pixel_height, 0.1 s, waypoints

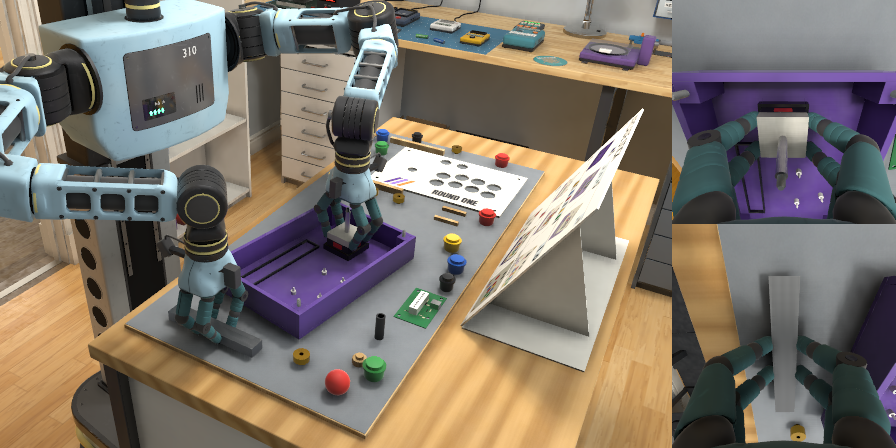R -163 652 776, 0 100 0, 51 0 86, 18, tips 19 -16 129, 19 18 130, -19 18 130, -19 -16 130. L 41 629 1011, -2 100 0, 75 1 -66, 43, tips 19 28 130, 19 -31 131, -19 -30 131, -19 29 130. Base. Camera 679, 2 52 86, 100 -3 0

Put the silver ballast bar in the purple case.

R212324028501500500485t500529483i500456469m500456469r500542469 L346232050500500500524t500513501i500489500m500489500r500512500 B500500500
